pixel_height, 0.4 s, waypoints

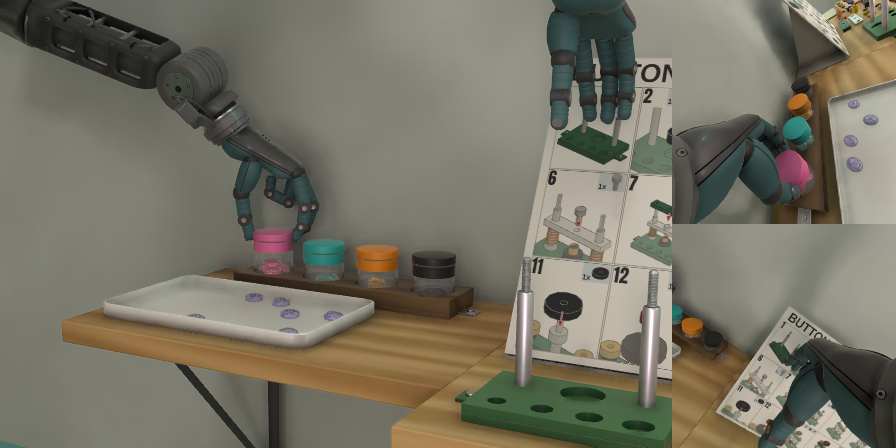R 230 60 953, 0 100 0, 50 0 86, 96, tips 15 -12 123, 21 106 124, 4 106 125, -13 107 122. L -81 236 1294, -1 100 0, -100 -1 -1, 44, tips 15 -16 124, 24 -76 125, 6 -75 125, -10 -43 56. Camera 312, 0 17 98, 100 0 0

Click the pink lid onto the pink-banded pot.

R578112251500500500500 L273233071500500500485t505457485i497522494m499521493r500500500
